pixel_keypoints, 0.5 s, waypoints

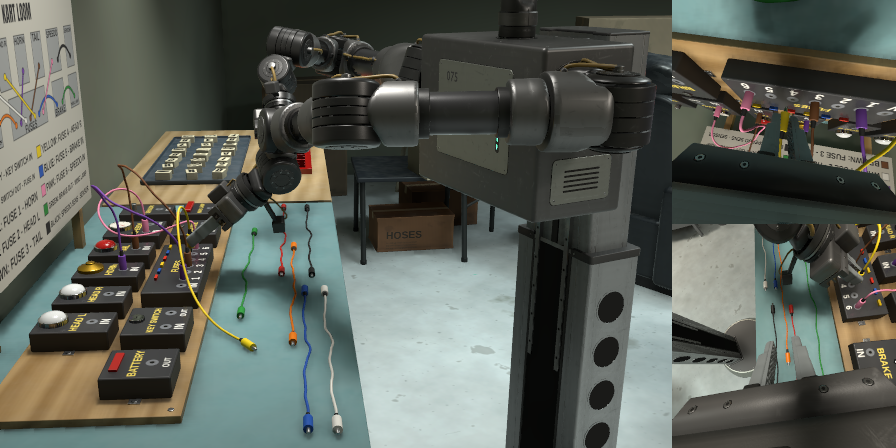R -104 -119 1574, 10 92 -37, -99 5 -14, 23. L -259 25 1436, -75 60 27, -11 29 -95, 12. Base. Camera 536, -1 -95 -30

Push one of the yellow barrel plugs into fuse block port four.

R444334500 L405465497357527501361522493 B500500500
